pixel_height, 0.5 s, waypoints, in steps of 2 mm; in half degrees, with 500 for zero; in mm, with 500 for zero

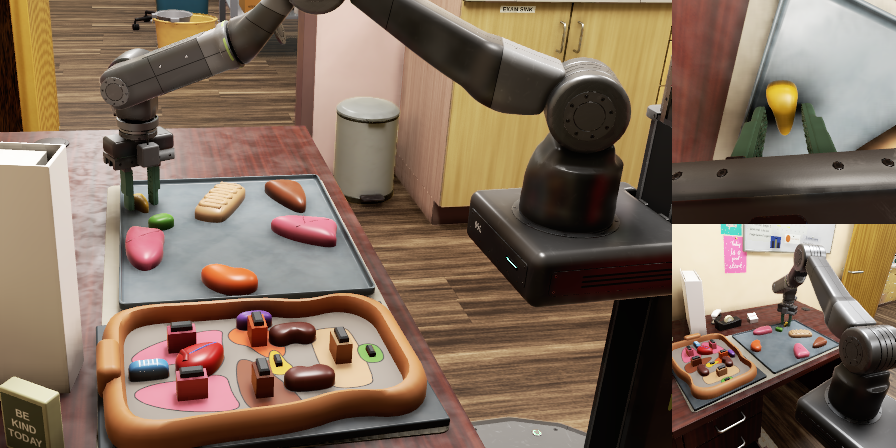R -310 627 1414, 0 100 0, 79 0 62, 35. Camera 1401, 2 42 91, 100 -5 0

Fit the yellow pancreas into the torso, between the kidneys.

R140199387500499500465
